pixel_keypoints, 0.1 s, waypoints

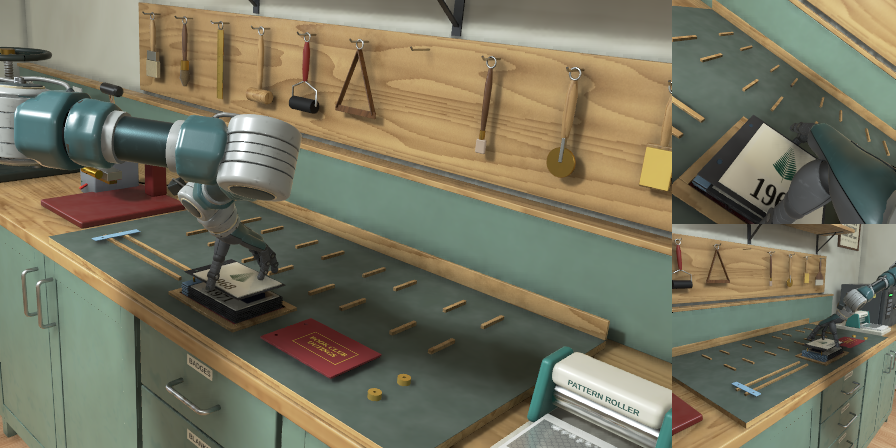R -197 101 1384, -17 91 38, 65 -19 73, 96, tips 12 -12 123, 24 127 113, 3 114 126, -15 127 112, -27 77 109. Base. Camera 612, 6 -95 -31

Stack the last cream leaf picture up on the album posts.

R402495502372592503417568503t500507502i500500500m500494501r500500500l499499500 B501501500
